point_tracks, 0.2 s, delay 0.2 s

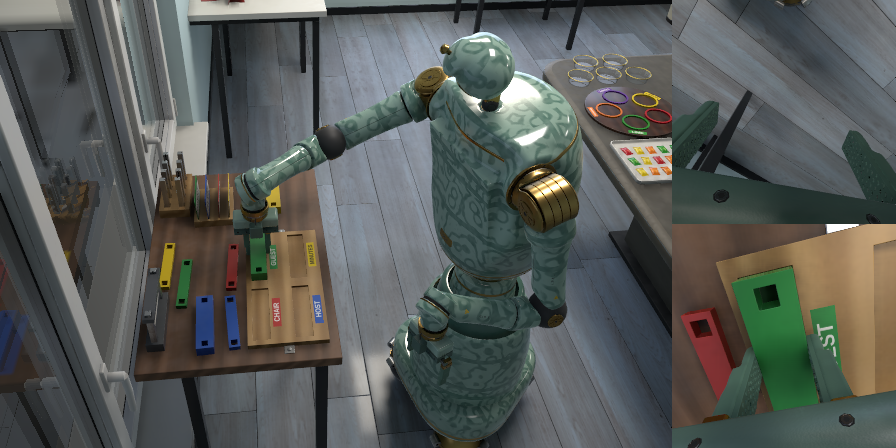R -204 65 1747, -2 75 66, 99 -7 10, 39. L 222 341 1640, -2 75 66, 53 57 -63, 110. Base. Camera 2029, 2 -74 -67
0: (254.2, 213.1, 1.667)
1: (245.7, 248.6, 1.744)
2: (268.4, 247.0, 1.750)
10: (430.9, 330.3, 1.560)
11: (442.2, 380.6, 1.599)
12: (409.5, 343.6, 1.680)
base: (0.000, 0.000, 0.000)

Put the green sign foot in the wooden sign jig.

0: (254.3, 214.2, 1.670)
1: (247.7, 249.5, 1.747)
2: (266.5, 248.1, 1.752)
10: (430.9, 330.2, 1.560)
11: (442.2, 380.5, 1.599)
12: (409.5, 343.5, 1.680)
